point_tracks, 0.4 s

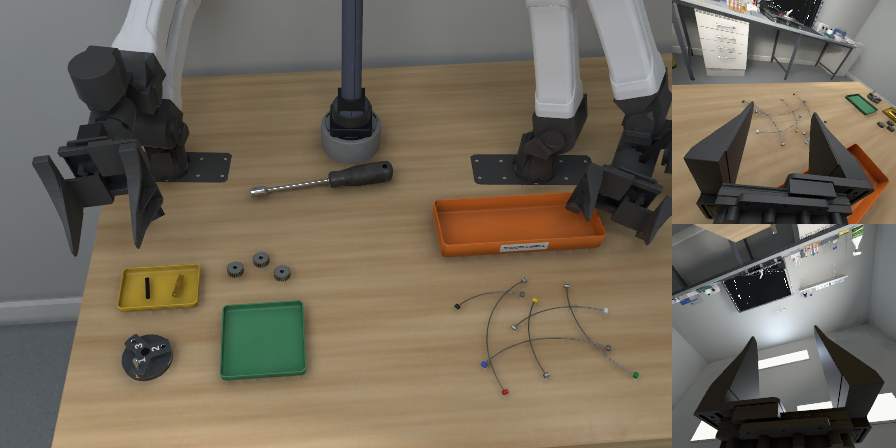R -279 23 814, 7 78 -62, 99 -12 -4, 75. L 367 1 864, -44 78 -44, -90 -39 21, 75. Camera 777, -1 -65 -76
0: (118.5, 169.5, 0.889)
1: (67.5, 246.3, 0.816)
2: (143.8, 236.7, 0.812)
10: (641.7, 154.9, 0.917)
11: (583.4, 209.5, 0.874)
12: (656.0, 238.0, 0.854)

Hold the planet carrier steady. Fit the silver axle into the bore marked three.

0: (105.5, 165.1, 0.862)
1: (79.4, 254.7, 0.817)
2: (119.1, 246.0, 0.804)
10: (631.5, 155.8, 0.907)
11: (575.0, 215.8, 0.876)
12: (619.4, 233.1, 0.853)
